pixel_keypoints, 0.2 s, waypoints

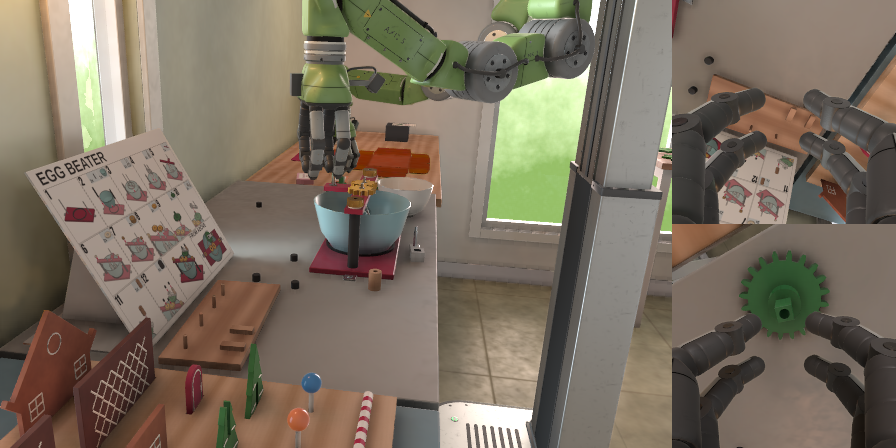R 8 -168 1731, -3 95 31, 83 19 -52, 31, tips 18 -23 147, 18 23 147, -18 24 147, -18 -24 147. L -21 -87 865, -3 95 31, 26 30 -92, 27, tips 19 21 147, 18 -21 147, -18 -21 147, -18 21 147. Base. Camera 1269, 3 -95 -31

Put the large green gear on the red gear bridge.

R504358500496415497509418502t500503499i500498499m500499500r500502499 L487290499490418497482408502t500500500m500499500r500500500 B500500500
